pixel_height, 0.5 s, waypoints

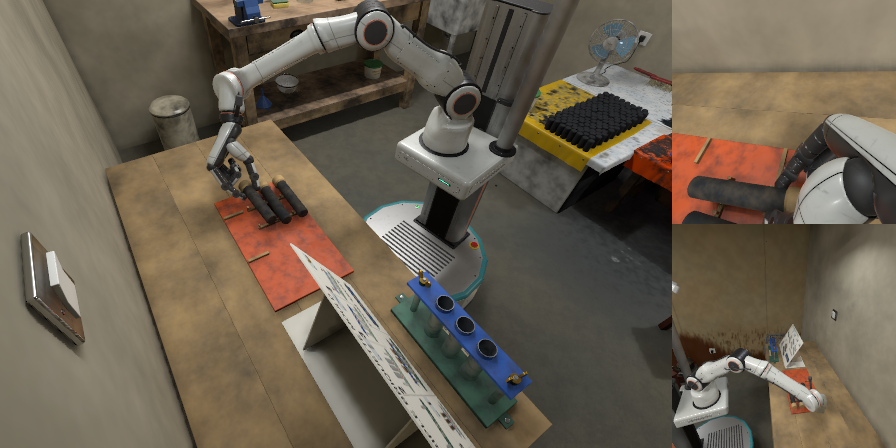R -235 719 784, 56 72 -41, -80 33 -50, 11, tips 21 42 176, 24 87 178, 10 62 93, -14 58 83, -30 58 75. Base. Camera 782, 2 74 67, 100 -3 0

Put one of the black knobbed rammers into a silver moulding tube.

R256184125520483517489t503532489i504468487m500501496r500502497l500501498 B500500500
